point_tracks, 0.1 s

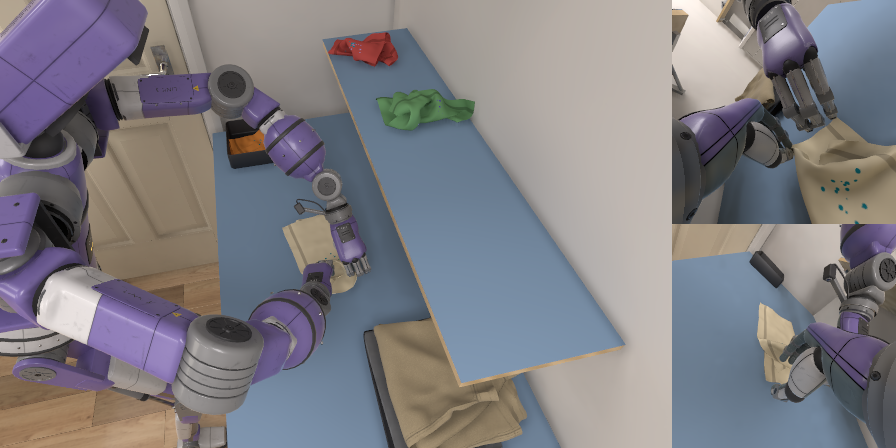R -35 160 1034, 19 46 87, -4 -88 48, 43, tips 15 22 124, 21 78 126, 4 83 125, -13 91 122. L 41 109 1066, 22 63 75, -29 -69 67, 0, tips 16 -40 124, 21 -53 123, 4 -55 125, -13 -61 122. Base. Camera 1700, -3 -65 -76
0: (307.8, 272.0, 0.930)
1: (320.4, 303.2, 1.019)
2: (319.9, 278.0, 1.049)
3: (0.015, 0.022, 0.124)
4: (0.021, 0.078, 0.126)
5: (0.004, 0.083, 0.125)
6: (-0.013, 0.091, 0.122)
10: (341.2, 238.2, 0.976)
11: (350.4, 264.6, 1.073)
12: (352.9, 270.8, 1.059)
13: (0.016, -0.040, 0.124)
14: (0.021, -0.053, 0.123)
15: (0.004, -0.055, 0.125)
16: (-0.013, -0.061, 0.122)
base: (0.000, 0.000, 0.000)

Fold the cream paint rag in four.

0: (307.8, 272.0, 0.930)
1: (320.5, 303.2, 1.018)
2: (319.9, 277.9, 1.049)
6: (-0.013, 0.091, 0.121)
10: (342.3, 243.7, 0.983)
11: (351.7, 269.5, 1.079)
12: (354.3, 275.7, 1.065)
13: (0.018, -0.050, 0.120)
14: (0.020, -0.042, 0.117)
